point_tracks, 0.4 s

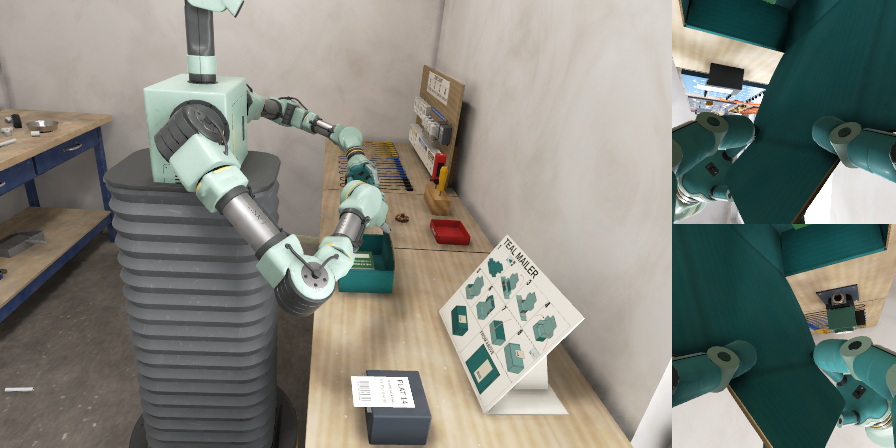R 109 -19 1238, 22 15 96, -64 -72 26, 44, tips 0 -28 146, 25 15 147, -31 11 147. L 105 -89 1390, 24 83 -51, 63 26 73, 44, tips 0 28 146, 25 -14 147, -31 -11 147. Base. Camera 721, 6 -91 -42
0: (367.6, 208.4, 1.122)
1: (381.7, 224.5, 1.229)
2: (366.5, 208.2, 1.246)
3: (0.000, -0.028, 0.146)
4: (0.025, 0.015, 0.147)
5: (-0.031, 0.011, 0.147)
10: (358.2, 165.2, 1.451)
11: (374.3, 197.5, 1.414)
12: (362.7, 191.2, 1.367)
13: (0.000, 0.028, 0.146)
14: (0.025, -0.014, 0.147)
15: (-0.031, -0.011, 0.147)
base: (0.000, 0.000, 0.000)

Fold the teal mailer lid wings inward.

0: (360.5, 217.1, 1.128)
1: (380.7, 225.1, 1.233)
2: (359.0, 226.2, 1.249)
3: (0.000, -0.030, 0.147)
4: (0.025, 0.014, 0.147)
5: (-0.023, 0.014, 0.146)
10: (352.5, 171.5, 1.462)
11: (373.6, 198.8, 1.411)
12: (355.2, 203.4, 1.401)
13: (0.000, 0.030, 0.147)
14: (0.025, -0.014, 0.146)
15: (-0.023, -0.014, 0.146)
